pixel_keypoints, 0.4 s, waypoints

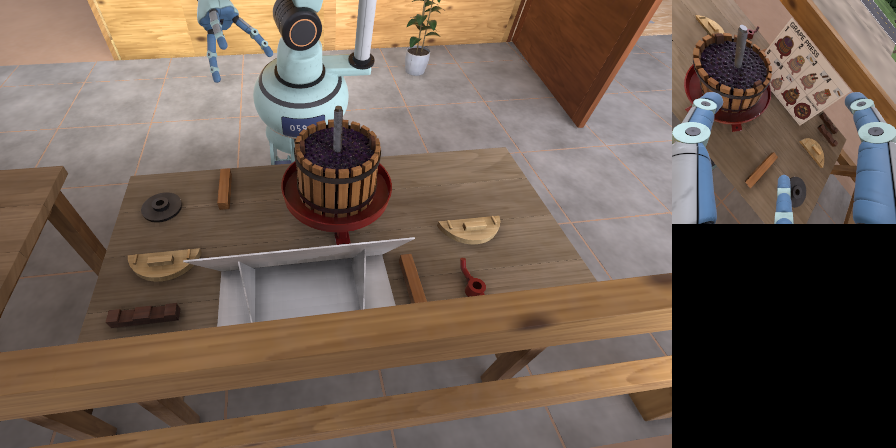R -231 -385 858, 39 92 3, -84 37 -41, 142, tips 0 -82 147, 71 41 147, -71 41 147. Base. Camera 809, 2 -65 -76

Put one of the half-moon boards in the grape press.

R379178502431241501366260501 B535485501
